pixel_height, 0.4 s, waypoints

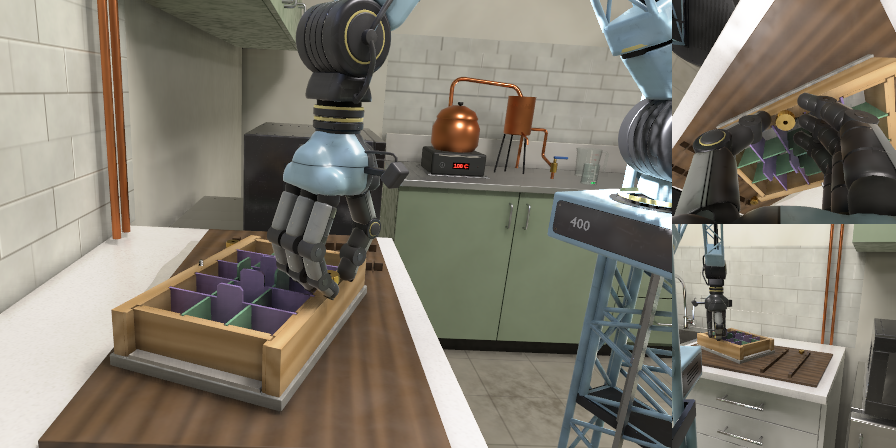R 5 221 588, 0 100 1, -74 1 -67, 37, tips 0 -30 176, 30 26 177, 0 31 179, -30 26 178. Camera 331, 2 26 96, 100 -6 0

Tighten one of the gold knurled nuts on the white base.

R329268111500478500501t500498500i500502500m500499500r500502500
